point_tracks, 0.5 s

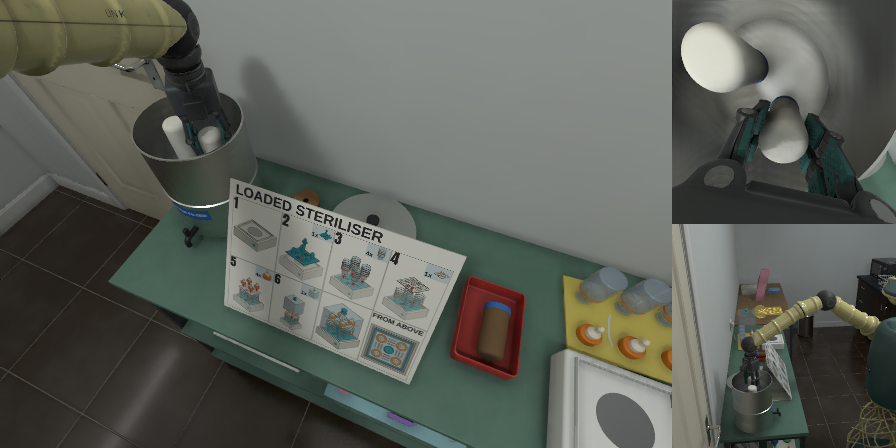R -256 -169 695, -1 57 82, 96 -21 16, 47. Camera 715, 0 -56 -83
0: (192.2, 90.2, 0.596)
1: (195.6, 144.7, 0.690)
2: (228.3, 139.1, 0.700)

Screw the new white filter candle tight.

0: (193.2, 90.7, 0.596)
1: (192.6, 145.0, 0.690)
2: (233.7, 139.4, 0.700)
